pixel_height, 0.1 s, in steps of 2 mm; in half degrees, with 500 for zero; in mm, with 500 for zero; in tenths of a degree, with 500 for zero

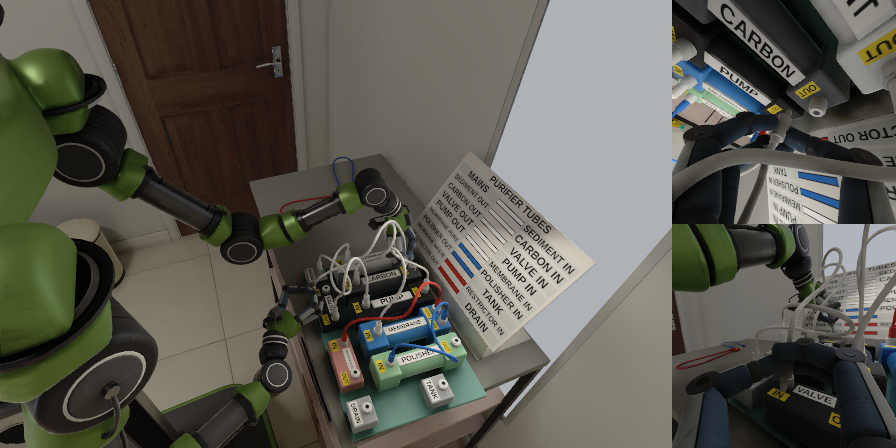R -53 791 582, 61 -24 75, 77 -5 -64, 0, tips 0 -7 125, 12 -2 125, -12 13 131. L 197 779 658, 28 80 -53, 62 27 74, 0, tips 0 8 126, 12 -14 131, -12 4 126. Base. Camera 1757, 1 70 72, 100 -1 0

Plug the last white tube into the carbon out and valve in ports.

R312286483t500518486i500493495m500477486 L412259488505499512500t500481484i500522486m500510492 B500500500
